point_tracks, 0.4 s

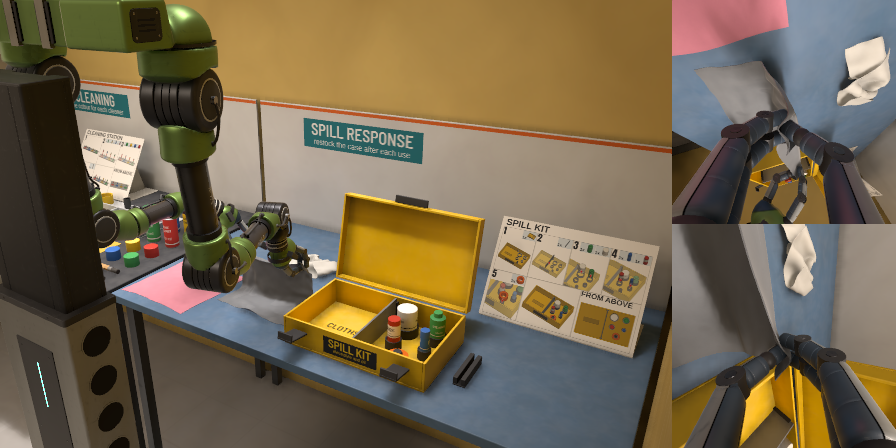R -103 124 1768, 42 37 83, 35 -91 23, 0, tips 0 -4 145, 12 3 148, -12 6 147. L -289 81 1883, 47 86 20, 71 -50 50, 0, tips 0 4 145, 12 -3 148, -12 -1 147. Base. Camera 1736, -1 -93 -38
0: (280.6, 251.2, 1.668)
1: (299.2, 267.8, 1.765)
2: (301.7, 261.6, 1.770)
3: (0.000, -0.004, 0.145)
4: (0.012, 0.003, 0.148)
5: (-0.012, 0.006, 0.147)
10: (224.7, 215.9, 1.859)
11: (246.4, 246.8, 1.888)
12: (241.5, 250.1, 1.878)
13: (0.000, 0.004, 0.145)
14: (0.012, -0.003, 0.148)
15: (-0.012, -0.001, 0.147)
base: (0.000, 0.000, 0.000)

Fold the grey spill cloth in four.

0: (280.5, 252.5, 1.669)
1: (299.1, 269.0, 1.766)
2: (301.6, 262.8, 1.771)
3: (0.000, 0.018, 0.132)
4: (0.012, -0.016, 0.137)
5: (-0.012, -0.011, 0.138)
10: (224.6, 217.4, 1.860)
11: (246.5, 248.0, 1.889)
12: (241.6, 251.4, 1.879)
13: (0.000, -0.015, 0.134)
14: (0.012, 0.015, 0.138)
15: (-0.012, 0.016, 0.138)
